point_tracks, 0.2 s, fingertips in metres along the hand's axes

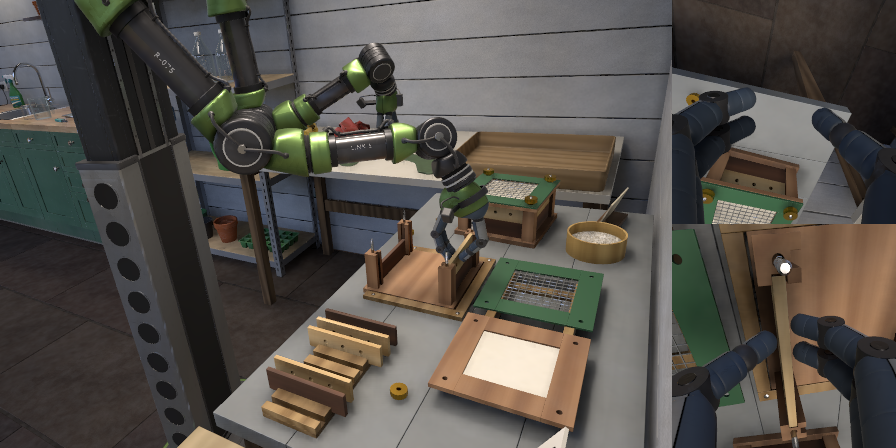R 241 57 976, 0 88 47, -86 -24 45, 10, tips 0 -14 144, 12 13 146, -12 14 146. L 151 -228 1369, 10 91 40, 38 -41 83, 41, tips 0 30 145, 12 -29 146, -12 -29 146. Base. Camera 565, -10 -91 -40
0: (463.1, 197.1, 0.920)
1: (463.3, 253.7, 0.970)
2: (448.5, 249.7, 0.983)
3 thumb: (0.000, -0.014, 0.144)
4 index: (0.012, 0.013, 0.146)
5 middle: (-0.012, 0.014, 0.146)
10: (386.3, 98.3, 1.321)
11: (391.9, 138.8, 1.394)
12: (385.6, 144.7, 1.344)
13 thumb: (0.000, 0.030, 0.145)
14 index: (0.012, -0.029, 0.146)
15 middle: (-0.012, -0.029, 0.146)
base: (0.000, 0.000, 0.000)

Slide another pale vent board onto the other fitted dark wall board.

0: (462.6, 193.5, 0.918)
1: (463.7, 250.7, 0.966)
2: (447.1, 246.3, 0.981)
3 thumb: (0.000, -0.015, 0.145)
4 index: (0.012, 0.015, 0.146)
5 middle: (-0.012, 0.015, 0.146)
10: (386.3, 98.3, 1.321)
11: (392.0, 138.8, 1.395)
12: (385.6, 144.7, 1.344)
